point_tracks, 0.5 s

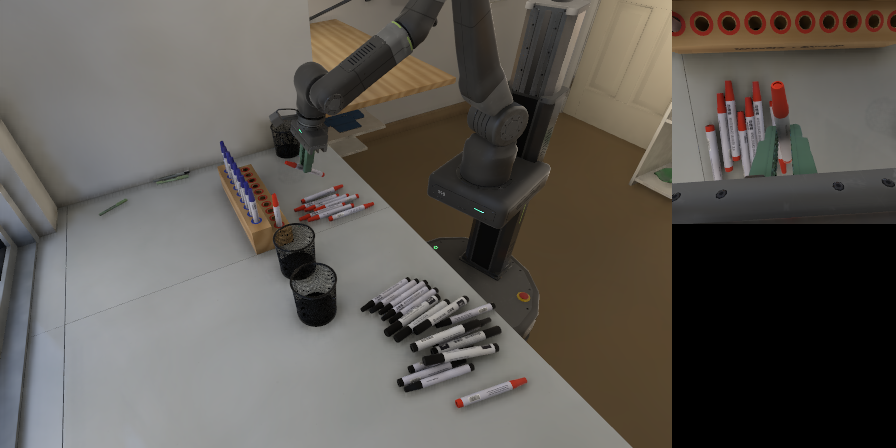R -79 -153 1053, -14 72 68, -48 -65 59, 12. Base. Camera 1503, -4 -76 -65
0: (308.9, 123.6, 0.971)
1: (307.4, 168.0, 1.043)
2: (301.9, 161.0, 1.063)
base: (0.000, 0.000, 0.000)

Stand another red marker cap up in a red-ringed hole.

0: (315.8, 124.6, 0.950)
1: (297.9, 169.4, 1.001)
2: (294.3, 164.8, 1.013)
